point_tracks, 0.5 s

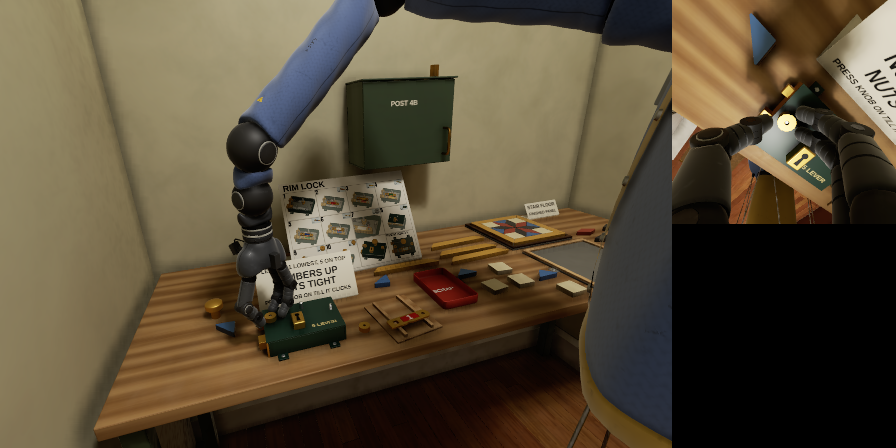R -147 194 727, 5 94 34, 58 -30 76, 29, tips 0 -26 176, 15 25 178, -15 26 178. Base. Camera 484, -5 -94 -34
0: (260.9, 262.5, 0.687)
1: (259.3, 317.6, 0.709)
2: (275.5, 306.4, 0.746)
3: (0.000, -0.026, 0.176)
4: (0.015, 0.025, 0.178)
5: (-0.015, 0.026, 0.178)
base: (0.000, 0.000, 0.000)

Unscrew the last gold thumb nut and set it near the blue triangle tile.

0: (260.2, 262.3, 0.689)
1: (256.2, 311.4, 0.732)
2: (278.7, 311.4, 0.727)
3: (0.000, -0.027, 0.176)
4: (0.015, 0.026, 0.178)
5: (-0.015, 0.026, 0.177)
base: (0.000, 0.000, -0.001)
